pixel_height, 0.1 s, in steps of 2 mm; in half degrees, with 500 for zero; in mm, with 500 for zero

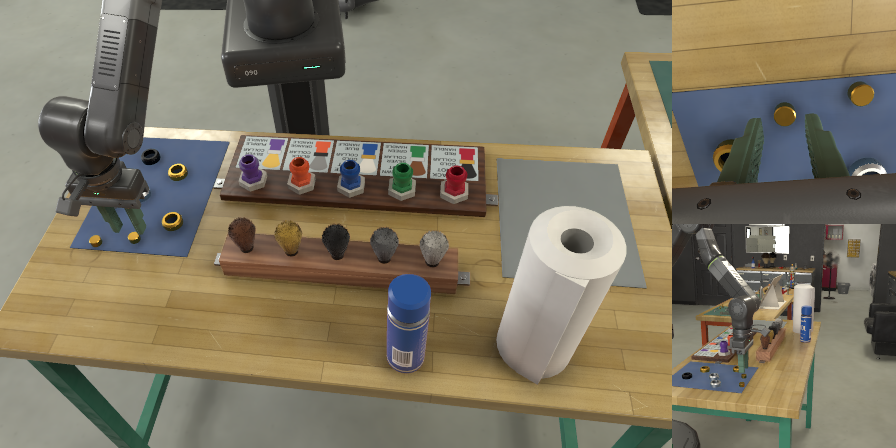R -408 751 636, 0 100 0, -99 0 14, 33. Camera 1566, -5 77 64, 100 6 0

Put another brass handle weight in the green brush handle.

R130230399
